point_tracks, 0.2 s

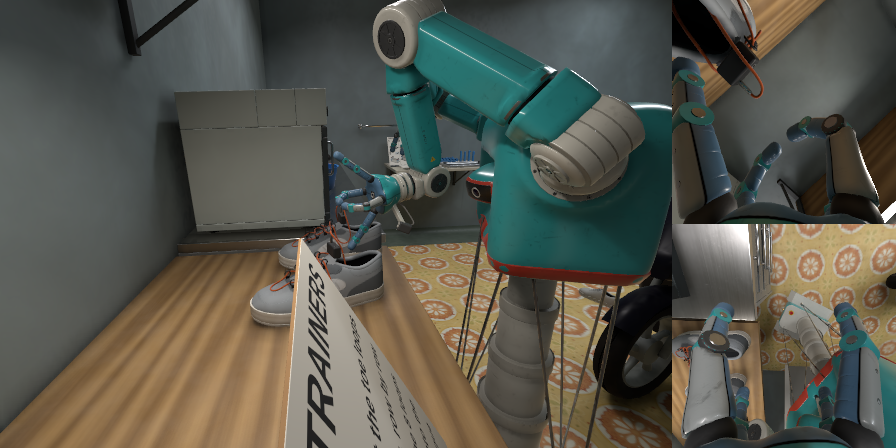R 232 -220 961, 2 96 29, 78 16 -61, 126, tips 0 -73 123, 73 0 123, 0 73 123, -73 0 123. L 7 -37 644, -91 29 -30, 39 31 -87, 13, tips 0 13 111, 96 0 109, 0 -13 111, -97 0 108. Base. Camera 364, -3 -95 -30
0: (415.7, 105.3, 0.927)
1: (391.7, 147.9, 1.005)
2: (437.7, 149.2, 0.917)
3: (0.000, -0.073, 0.123)
4: (0.073, 0.000, 0.123)
5: (0.000, 0.073, 0.123)
6: (-0.073, 0.000, 0.123)
10: (390.7, 188.9, 0.680)
11: (342.0, 206.6, 0.630)
12: (335.3, 202.2, 0.659)
13: (0.000, 0.013, 0.111)
14: (0.096, 0.000, 0.109)
15: (0.000, -0.013, 0.111)
16: (-0.097, 0.000, 0.108)
base: (0.000, 0.000, 0.000)

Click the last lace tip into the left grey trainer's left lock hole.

0: (415.6, 105.4, 0.927)
1: (391.7, 147.9, 1.005)
2: (437.6, 149.2, 0.917)
3: (0.000, -0.072, 0.123)
10: (377.1, 168.2, 0.685)
11: (339.4, 197.8, 0.623)
12: (328.8, 192.8, 0.646)
13: (0.000, 0.014, 0.112)
14: (0.096, 0.000, 0.108)
16: (-0.096, 0.000, 0.109)
